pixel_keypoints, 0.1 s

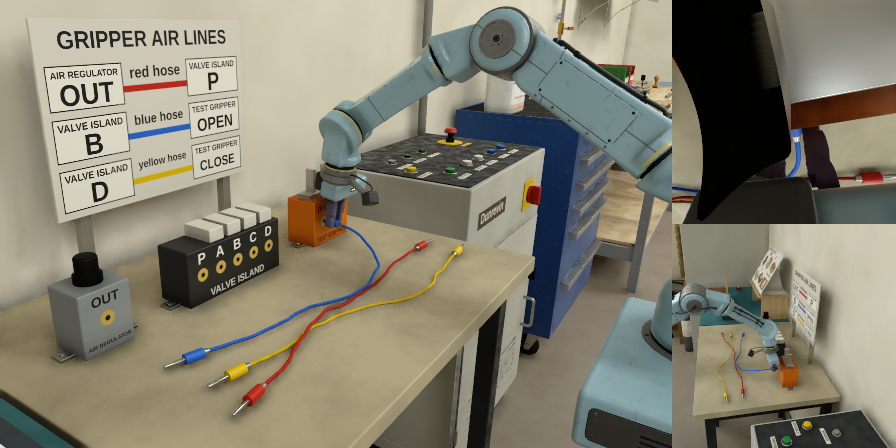R -8 -6 1174, -14 90 41, 57 -26 78, 13. Base. Camera 436, 1 -94 -33

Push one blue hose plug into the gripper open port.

R498409506487494511493490502 B500500500
